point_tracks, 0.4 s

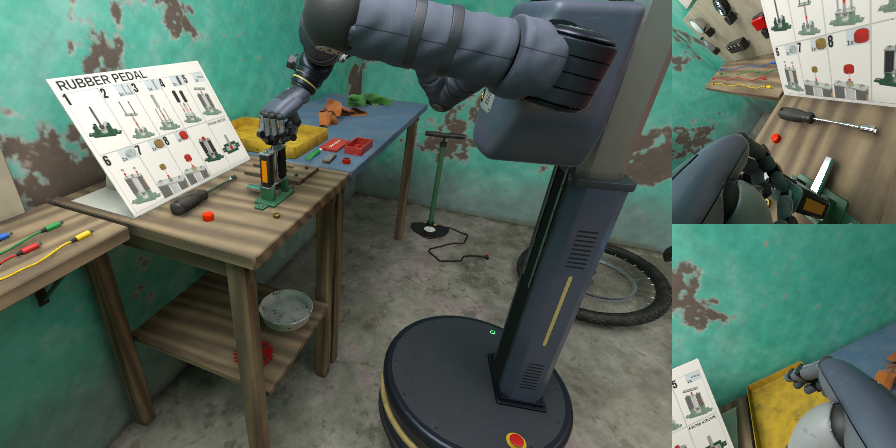R -9 -475 1086, -76 65 -5, -47 -49 73, 96, tips 15 -12 123, 21 106 124, 4 106 125, -13 107 122, -28 104 102. L -130 -177 887, -3 88 48, 82 -25 51, 0, tips 17 -35 105, 19 -56 107, 6 -43 72, -10 -40 65, -21 -39 58. Base. Camera 1190, 3 -88 -48
0: (364.0, 27.1, 1.093)
1: (341.9, 57.6, 1.044)
2: (322.5, 50.4, 1.129)
3: (0.015, -0.012, 0.123)
4: (0.021, 0.106, 0.124)
5: (0.004, 0.106, 0.125)
6: (-0.013, 0.107, 0.122)
7: (-0.028, 0.104, 0.102)
10: (275.9, 91.1, 0.830)
11: (282.2, 145.0, 0.893)
12: (274.4, 146.3, 0.882)
13: (0.017, -0.035, 0.105)
14: (0.019, -0.056, 0.107)
15: (0.006, -0.043, 0.072)
16: (-0.010, -0.040, 0.065)
17: (-0.021, -0.039, 0.058)
base: (0.000, 0.000, 0.000)

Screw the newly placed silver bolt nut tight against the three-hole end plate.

0: (363.9, 27.2, 1.093)
1: (341.8, 57.7, 1.044)
2: (322.4, 50.4, 1.129)
10: (274.7, 91.4, 0.831)
11: (281.7, 145.8, 0.889)
12: (272.9, 145.8, 0.888)
13: (0.017, -0.038, 0.104)
14: (0.020, -0.052, 0.105)
15: (0.006, -0.043, 0.068)
16: (-0.010, -0.040, 0.060)
17: (-0.021, -0.040, 0.054)
